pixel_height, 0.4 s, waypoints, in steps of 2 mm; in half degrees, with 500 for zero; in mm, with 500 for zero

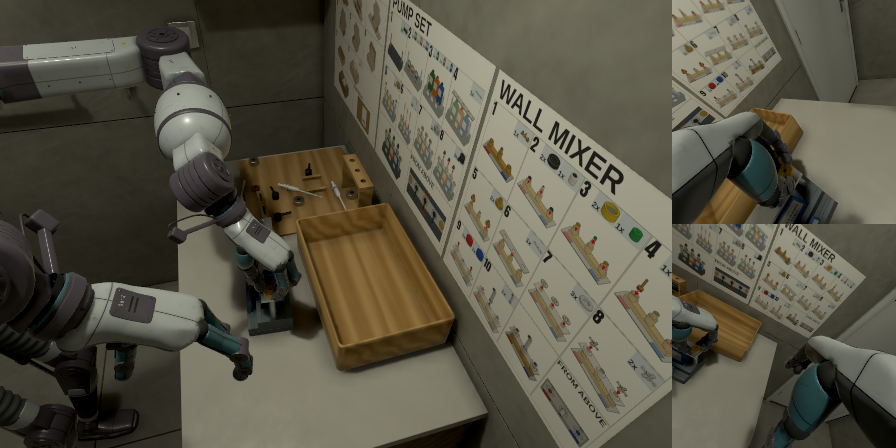R -183 501 265, 1 100 0, 99 -1 12, 119, tips 21 -14 152, 30 130 154, 6 130 154. L -121 683 531, -1 100 1, -96 -2 29, 18, tips 22 -40 152, 33 -80 154, 9 -77 154. Camera 1711, 2 69 72, 100 -2 0

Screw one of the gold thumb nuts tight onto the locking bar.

R181363605500500500500t500500500i500500500m500500500 L268285515497541500485t500497500i500502500m500502499
